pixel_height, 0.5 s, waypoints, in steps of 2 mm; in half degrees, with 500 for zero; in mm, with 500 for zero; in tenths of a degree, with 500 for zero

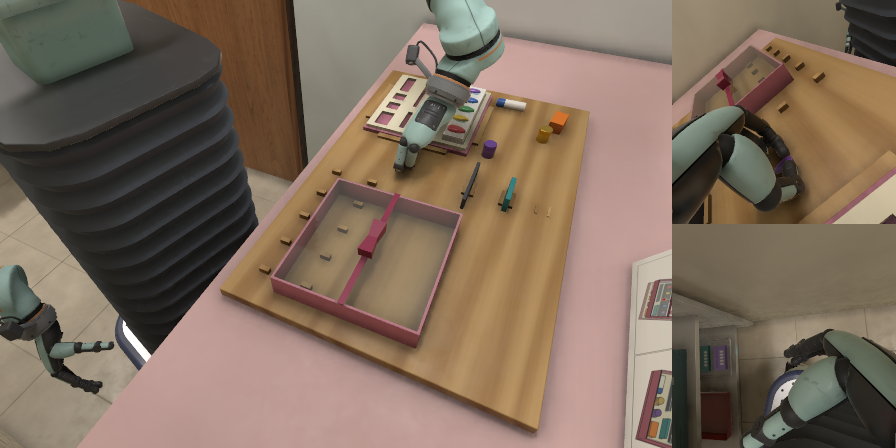R -427 704 312, 88 47 -3, -44 80 -41, 81, tips 13 -10 103, 18 89 104, 3 90 105. L 99 442 526, -16 98 10, 47 -1 88, 1, tips 15 -29 90, 16 -48 91, 6 -37 53. Base. Camera 1255, -2 74 67, 100 2 0

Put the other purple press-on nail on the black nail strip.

R100366276t500500500i500500500m500500500 L404163407500496500499t501494497i501506497m500500500 B500500500
